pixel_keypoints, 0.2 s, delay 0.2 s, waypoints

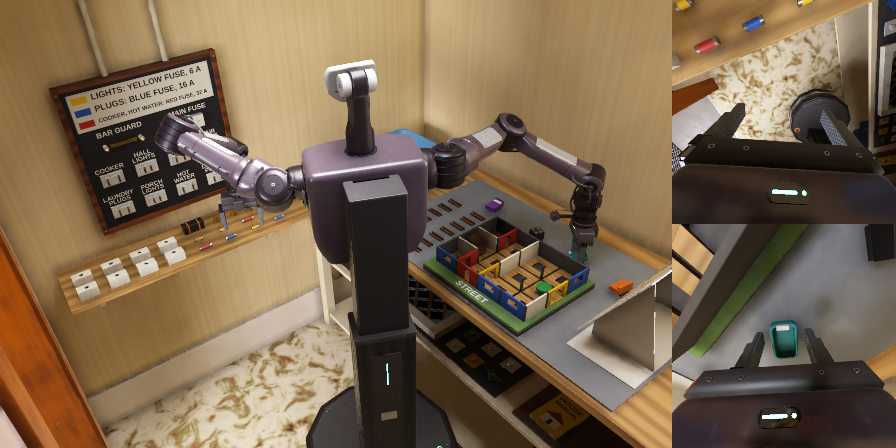R 775 98 1814, 8 83 55, 12 -56 82, 58. L -312 -2 1908, 8 83 56, 99 -15 8, 110. Base. Camera 1189, -8 -83 -56

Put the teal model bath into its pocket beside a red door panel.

R744498500739546513737541487 L401453500427494500388502500 B500500500
